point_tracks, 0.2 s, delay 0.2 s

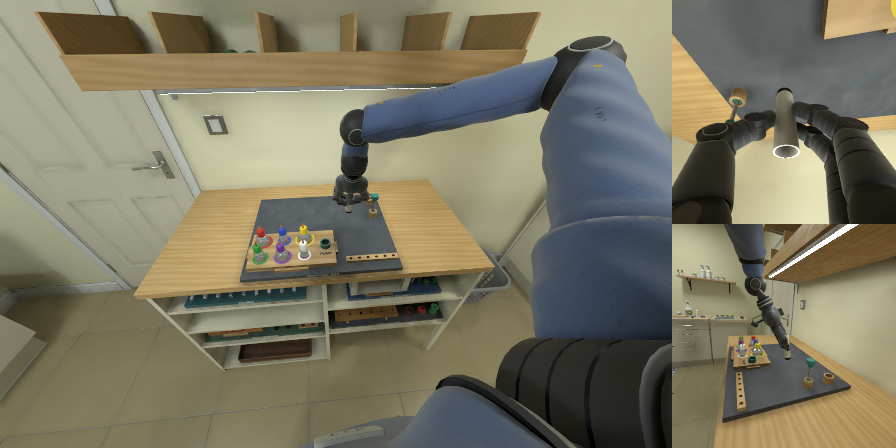R 55 -96 889, 1 32 95, -99 -11 5, 17, tips 0 -21 176, 15 18 178, -15 19 178. Base. Head -20 41. Camera 673, 0 -75 -66
0: (350.5, 184.2, 0.776)
1: (353.4, 199.4, 0.888)
2: (344.2, 198.4, 0.890)
3: (0.000, -0.021, 0.176)
4: (0.015, 0.018, 0.178)
5: (-0.015, 0.019, 0.178)
base: (0.000, 0.000, 0.000)
head: (-0.352, 0.718)

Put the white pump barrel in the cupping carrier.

0: (333.8, 195.9, 0.722)
1: (337.7, 213.3, 0.830)
2: (331.9, 212.8, 0.832)
3: (0.000, -0.008, 0.171)
4: (0.015, 0.009, 0.174)
5: (-0.015, 0.007, 0.174)
